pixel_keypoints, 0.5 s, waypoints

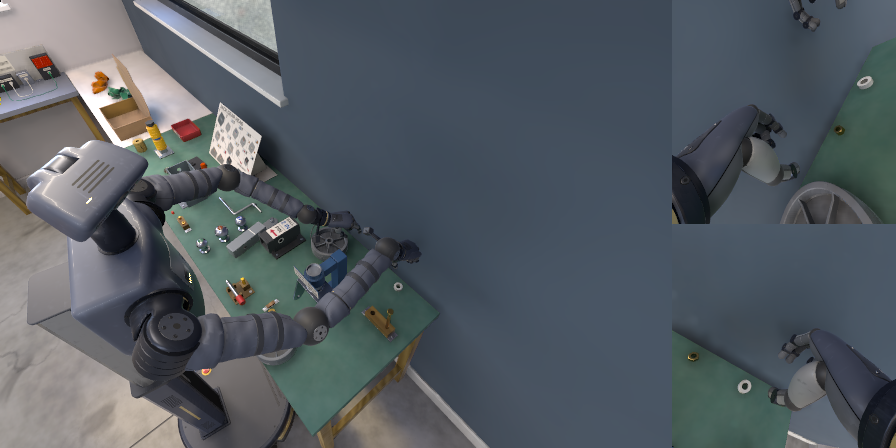R 233 129 1172, 7 61 79, 76 -54 36, 47, tips 15 16 124, 24 77 125, 6 78 125, -10 40 66, -21 39 60. L 66 39 1354, 40 48 78, -91 29 29, 28, tips 15 -17 125, 15 -76 126, 6 -44 74, -10 -40 66, -22 -39 59. Base. Camera 1178, -2 -65 -76

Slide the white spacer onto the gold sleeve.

R568524500557562499572544502t500500500i500500500r500500499l500500500 L501487523500511524513506530t500500500i500500500m500500500r500500500l500500500
